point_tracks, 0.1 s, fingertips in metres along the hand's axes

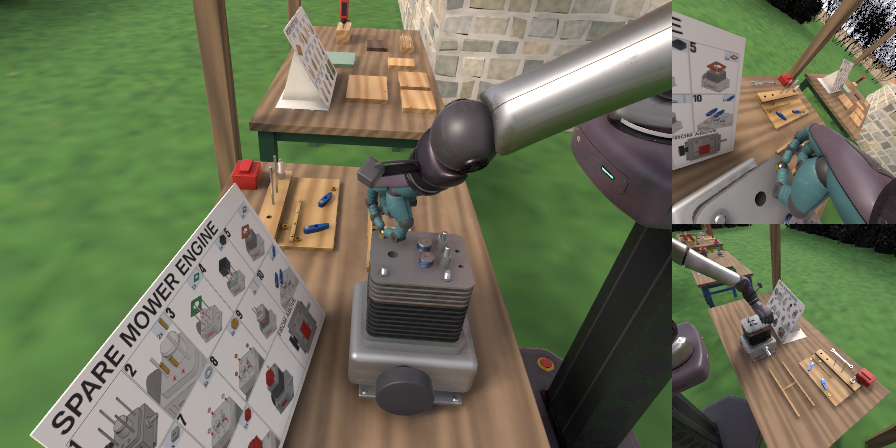R 76 15 684, -2 81 58, -42 -53 73, 2, tips 18 35 106, 19 58 108, 6 45 63, -10 43 56, -22 42 51. Base. Camera 628, 3 -81 -59
0: (391.8, 163.2, 0.615)
1: (388.1, 236.7, 0.676)
2: (381.0, 229.0, 0.692)
3 thumb: (0.018, 0.035, 0.106)
4 index: (0.019, 0.058, 0.108)
5 middle: (0.006, 0.045, 0.063)
6 ring: (-0.010, 0.043, 0.056)
7 little: (-0.022, 0.042, 0.051)
base: (0.000, 0.000, 0.000)

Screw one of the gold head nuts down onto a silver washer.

0: (391.3, 165.1, 0.612)
1: (382.7, 238.3, 0.674)
2: (383.8, 230.5, 0.691)
3 thumb: (0.018, 0.045, 0.101)
4 index: (0.020, 0.048, 0.103)
5 middle: (0.006, 0.045, 0.064)
6 ring: (-0.010, 0.043, 0.055)
7 little: (-0.021, 0.042, 0.051)
